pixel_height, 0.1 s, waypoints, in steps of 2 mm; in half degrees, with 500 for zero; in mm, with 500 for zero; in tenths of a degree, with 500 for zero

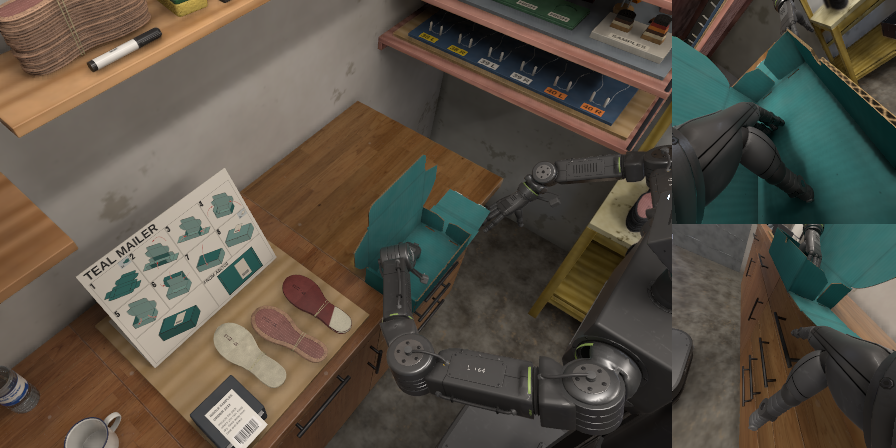R 528 1202 918, -2 98 -19, -96 -8 -27, 81, tips 17 -17 101, 21 111 92, 4 125 89, -14 119 84, -32 103 72. L 215 1160 743, 1 100 4, -49 4 -87, 81, tips 13 13 102, 18 -86 105, 4 -88 104, -11 -90 102, -23 -88 86. Base. Camera 2082, 1 79 61, 100 -1 0

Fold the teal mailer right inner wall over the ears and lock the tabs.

R505216465502498501500t500500500i500503497m500503497r499501500l500502497 L408270454500501499500t501494502i500495498m500498501r500500500l500500500 B501500500
